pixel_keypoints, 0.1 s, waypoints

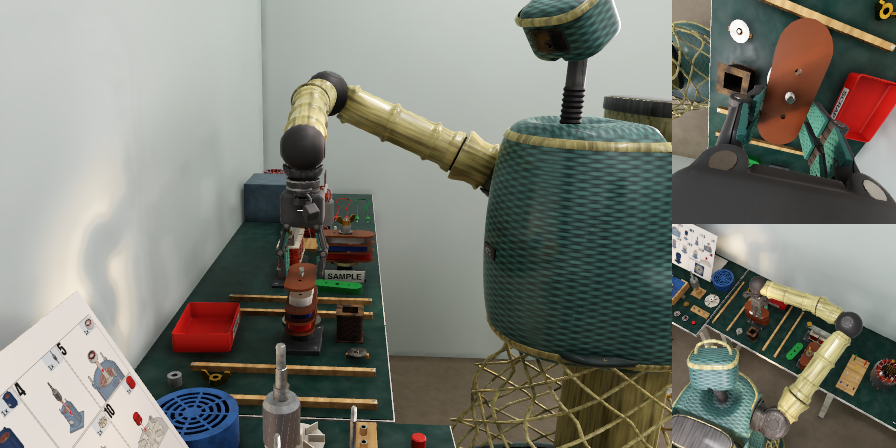R -65 81 1126, -2 97 26, -100 -3 3, 56. Base. Camera 534, 2 -96 -27

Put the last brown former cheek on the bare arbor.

R467471499484561500450560500 B500500500
